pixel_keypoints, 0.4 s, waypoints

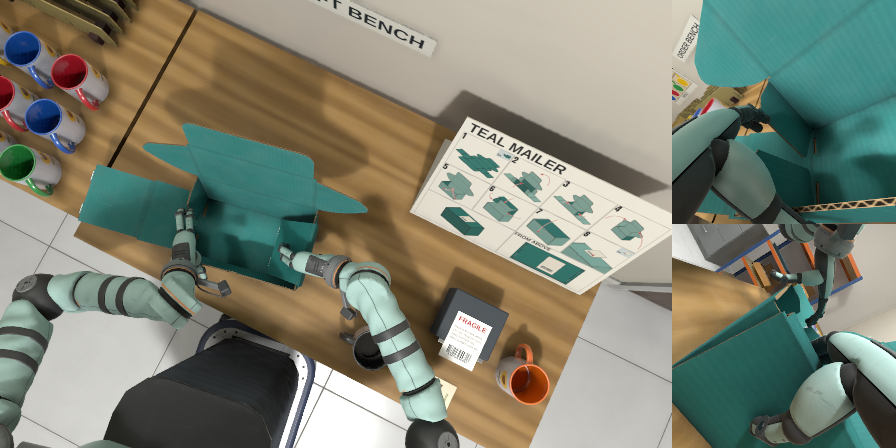R -77 64 1016, -25 -22 94, -92 -24 -30, 46, tips 13 11 104, 17 71 106, 3 69 105. L -289 42 1001, -1 2 100, 24 97 -2, 81, tips 14 32 89, 18 -109 90, 3 -110 91. Base. Camera 1090, -1 -11 -99

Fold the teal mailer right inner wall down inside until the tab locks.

R474570500475549499449539501t500500500i501500500m501500500 L344531499367564500355494499t500500500i500500500m500501501 B500500500
